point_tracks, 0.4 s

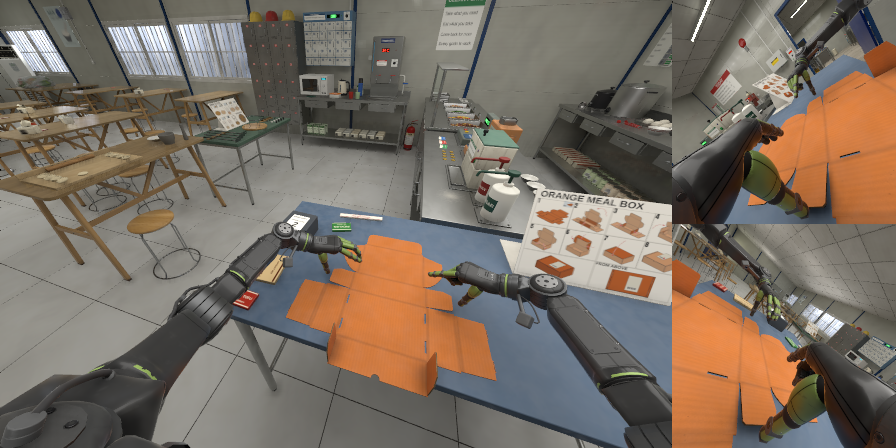R 330 193 670, -38 53 76, -70 -70 14, 71, tips 15 -12 123, 15 105 124, 6 43 75, -10 40 66, -21 39 59. L 23 135 742, 48 69 54, -88 40 27, 96, tips 15 12 123, 21 -106 124, 4 -106 125, -13 -107 122, -28 -104 102. Base. Camera 626, 0 -79 -61
0: (480.3, 273.1, 0.579)
1: (457.2, 298.9, 0.664)
2: (433.8, 276.1, 0.677)
3: (0.015, -0.012, 0.123)
4: (0.015, 0.105, 0.124)
5: (0.006, 0.043, 0.075)
6: (-0.010, 0.040, 0.066)
7: (-0.021, 0.039, 0.059)
10: (323.3, 240.3, 0.678)
11: (326.7, 270.0, 0.758)
12: (357.6, 257.5, 0.727)
13: (0.015, 0.012, 0.123)
14: (0.021, -0.106, 0.124)
15: (0.004, -0.106, 0.125)
16: (-0.013, -0.107, 0.122)
17: (-0.028, -0.104, 0.102)
base: (0.000, 0.000, 0.000)

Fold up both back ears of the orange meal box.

0: (481.3, 275.0, 0.582)
1: (456.8, 299.4, 0.669)
2: (434.3, 276.8, 0.679)
4: (0.015, 0.106, 0.124)
6: (-0.010, 0.040, 0.067)
10: (322.2, 241.7, 0.683)
11: (327.0, 270.5, 0.764)
12: (357.1, 257.8, 0.730)
